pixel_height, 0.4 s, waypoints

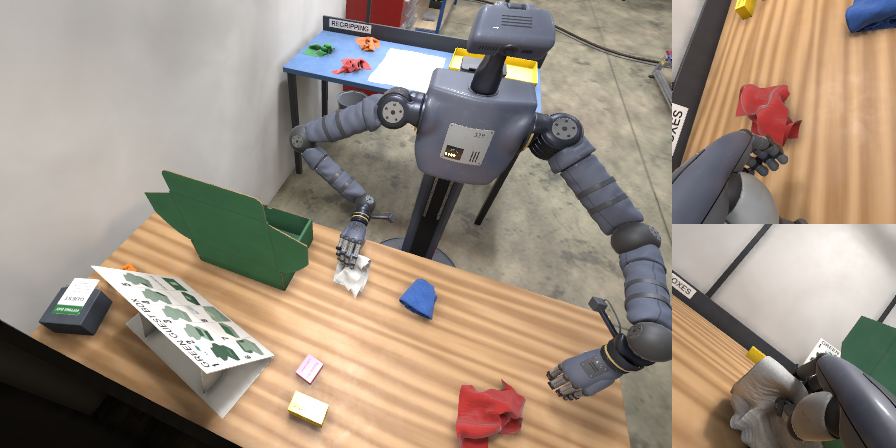R 73 909 601, -22 72 -66, -22 -69 -69, 0, tips 19 55 119, 21 69 125, 3 54 125, -13 58 122, -28 60 109. L 586 838 245, 33 94 10, 90 -34 28, 64, tips 15 -7 124, 21 -86 125, 4 -86 125, -13 -86 122, -27 -89 109. Base. Camera 962, 2 76 65, 100 -2 0

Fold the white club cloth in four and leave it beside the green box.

R353255039485500505500t500518488i499484495m502491495r500501500l500500500 L568372124500500500499t500500500i500500500m500500501r500500500l500500500 B500500500
